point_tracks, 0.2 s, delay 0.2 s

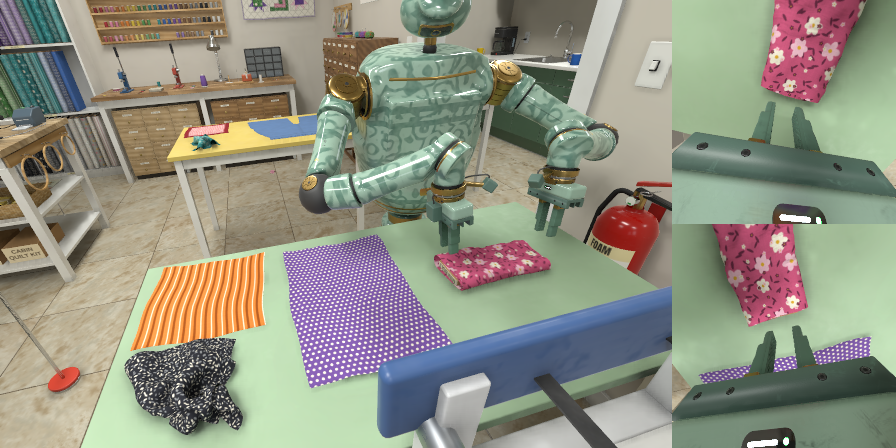R 257 47 751, 17 87 47, 23 43 -87, 24. L 511 11 806, 2 92 40, -24 -38 89, 25. Base. Camera 1338, -5 -86 -51
0: (447.6, 195.8, 0.695)
1: (443.1, 239.0, 0.771)
2: (453.5, 248.4, 0.732)
10: (557.0, 179.9, 0.758)
11: (537.4, 224.1, 0.826)
12: (552.4, 231.4, 0.786)
base: (0.000, 0.000, 0.000)

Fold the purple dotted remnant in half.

0: (436.1, 192.2, 0.685)
1: (434.4, 236.5, 0.760)
2: (444.6, 245.6, 0.720)
10: (565.4, 174.4, 0.760)
11: (545.5, 219.8, 0.824)
12: (561.0, 226.4, 0.784)
